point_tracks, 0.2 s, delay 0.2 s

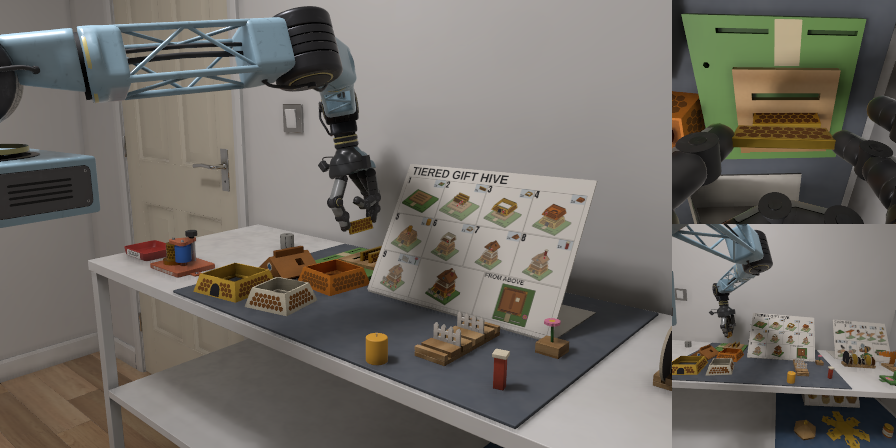R 57 -16 1542, 17 97 15, 71 -23 67, 74, tips 0 -50 176, 30 71 178, 0 47 179, -30 -25 119. Camera 443, -2 -98 -22
0: (349.9, 168.9, 1.524)
1: (344.8, 220.7, 1.511)
2: (370.6, 212.4, 1.574)
3: (0.000, -0.050, 0.176)
4: (0.030, 0.071, 0.178)
5: (0.000, 0.047, 0.179)
6: (-0.030, -0.025, 0.119)

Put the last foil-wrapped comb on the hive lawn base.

0: (350.6, 188.5, 1.541)
1: (349.2, 239.3, 1.533)
2: (369.7, 230.9, 1.588)
3: (0.000, -0.036, 0.174)
5: (0.000, 0.028, 0.177)
6: (-0.030, -0.025, 0.120)
